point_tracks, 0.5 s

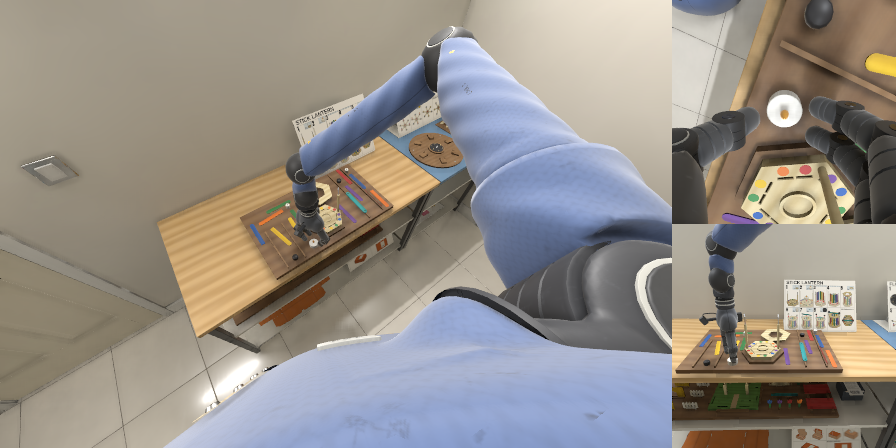R -92 60 954, 1 57 82, -83 -45 32, 44, tips 0 -34 177, 15 32 178, -15 32 178. Base. Head -20 55. Camera 887, 0 -57 -82
0: (309.4, 220.7, 0.855)
1: (318.7, 241.6, 0.944)
2: (306.1, 234.2, 0.964)
3: (0.000, -0.034, 0.177)
4: (0.015, 0.032, 0.178)
5: (-0.015, 0.032, 0.178)
base: (0.000, 0.000, 0.000)
head: (-0.346, 0.962)

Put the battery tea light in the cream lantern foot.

0: (310.2, 224.3, 0.873)
1: (319.3, 244.5, 0.961)
2: (306.8, 237.1, 0.982)
3: (0.000, -0.035, 0.177)
4: (0.015, 0.033, 0.178)
5: (-0.015, 0.033, 0.178)
head: (-0.344, 0.961)
